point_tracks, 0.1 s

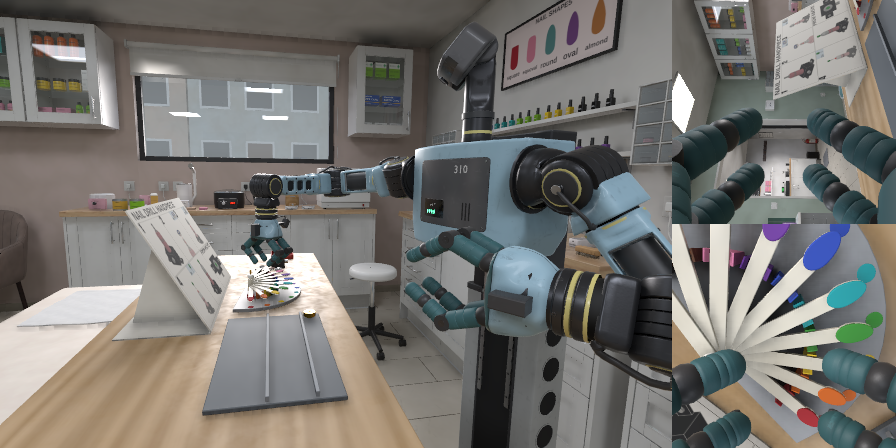R -191 117 980, -2 99 14, 85 9 -51, 34, tips 19 -25 110, 19 26 110, -19 25 110, -19 -25 110. L 105 54 413, -70 -11 70, -1 99 14, 24, tips 19 20 131, 19 -20 131, -19 -20 131, -19 20 131. Base. Camera 336, 1 -99 -13
0: (265.5, 222.3, 0.963)
1: (258.5, 263.9, 0.994)
2: (273.4, 266.9, 0.966)
3: (0.019, -0.025, 0.110)
4: (0.019, 0.026, 0.110)
5: (-0.019, 0.025, 0.110)
6: (-0.019, -0.025, 0.110)
10: (538.9, 295.2, 0.329)
11: (424.0, 287.7, 0.416)
12: (425.8, 251.1, 0.410)
13: (0.019, 0.020, 0.131)
14: (0.019, -0.020, 0.131)
15: (-0.019, -0.020, 0.131)
16: (-0.019, 0.020, 0.131)
base: (0.000, 0.000, 0.000)

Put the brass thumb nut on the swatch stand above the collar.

0: (284.5, 226.6, 0.913)
1: (278.3, 269.9, 0.948)
2: (291.8, 273.9, 0.911)
5: (-0.019, 0.026, 0.110)
6: (-0.019, -0.026, 0.110)
10: (538.9, 295.0, 0.329)
11: (423.9, 287.9, 0.416)
12: (425.7, 250.9, 0.410)
15: (-0.019, -0.019, 0.131)
